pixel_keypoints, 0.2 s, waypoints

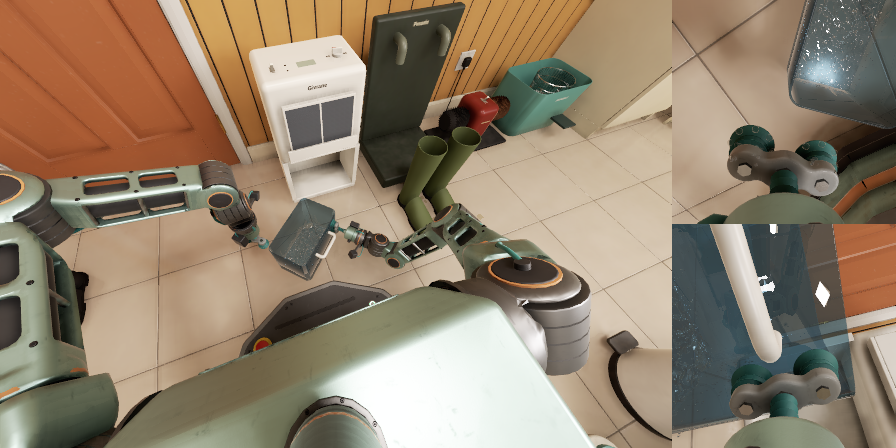R -15 8 872, -91 -37 20, 0 -48 -88, 0. L -242 52 687, 0 48 88, 91 37 -20, 40. Camera 908, 0 -48 -88

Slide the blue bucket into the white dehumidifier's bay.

R524519500495503500495500500 L407495500
